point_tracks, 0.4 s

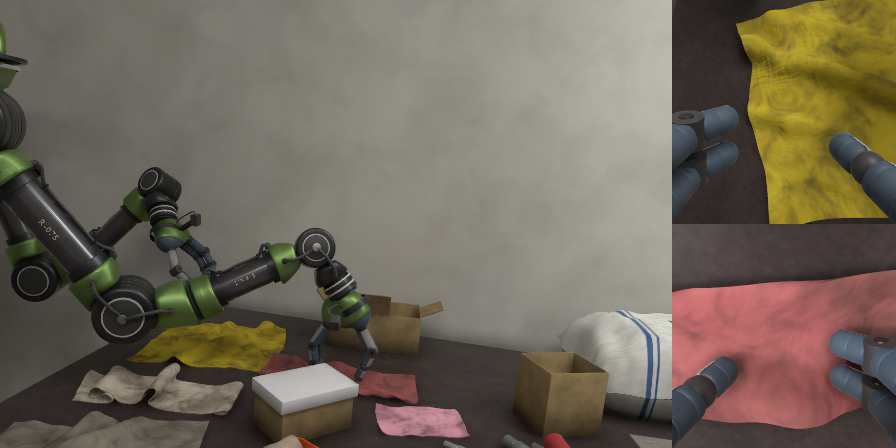R 8 274 1049, -9 98 15, -98 -12 18, 55, tips 0 -36 146, 12 35 147, -12 35 147. L -302 121 1245, 55 83 10, -26 28 -92, 54, tips 0 36 146, 12 -35 147, -12 -35 147. Camera 444, 8 -99 -14
0: (345.3, 307.0, 1.031)
1: (358.7, 371.6, 1.042)
2: (319.8, 365.1, 1.055)
3: (0.000, -0.036, 0.146)
4: (0.012, 0.035, 0.147)
5: (-0.012, 0.035, 0.147)
10: (168.6, 232.5, 1.232)
11: (191.5, 283.4, 1.210)
12: (207.5, 271.0, 1.279)
13: (0.000, 0.036, 0.146)
14: (0.012, -0.035, 0.147)
15: (-0.012, -0.035, 0.147)

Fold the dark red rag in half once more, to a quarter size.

0: (344.6, 311.7, 1.032)
1: (357.8, 376.2, 1.043)
2: (319.3, 369.7, 1.056)
3: (0.000, -0.035, 0.146)
4: (0.012, 0.033, 0.147)
5: (-0.012, 0.034, 0.147)
10: (168.6, 232.5, 1.232)
11: (191.3, 283.5, 1.210)
12: (207.5, 270.9, 1.279)
13: (0.000, 0.037, 0.146)
14: (0.012, -0.036, 0.147)
15: (-0.012, -0.036, 0.147)
